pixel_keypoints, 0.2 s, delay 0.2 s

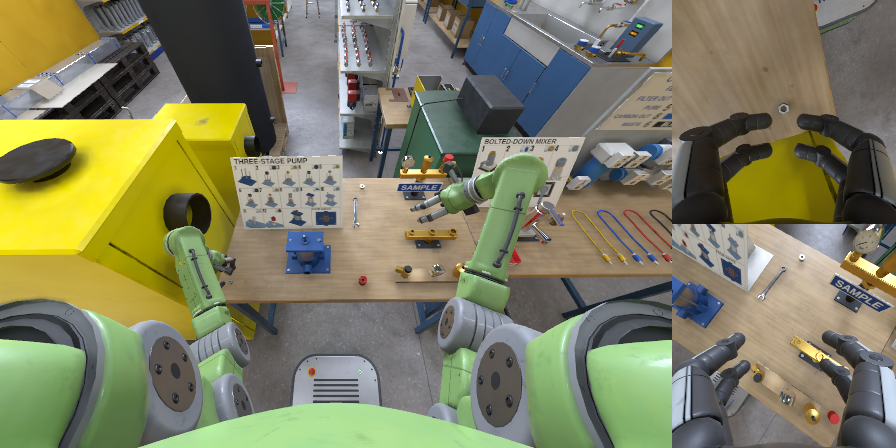R 281 -53 670, -28 16 95, 82 -47 33, 86, tips 19 -51 147, 18 51 147, -18 51 147, -18 -50 147. L -406 193 806, 0 57 82, -35 77 -54, 24, tips 18 20 131, 18 -20 130, -18 -20 130, -18 20 131. Base. Head 0 55. Camera 807, 0 -57 -82

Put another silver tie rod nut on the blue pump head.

R625455500579485498605460502t500500500i500500500m500501500r500499500 L374561518385590515392573516t500500500i500500500m500500500r500500500 B500500500
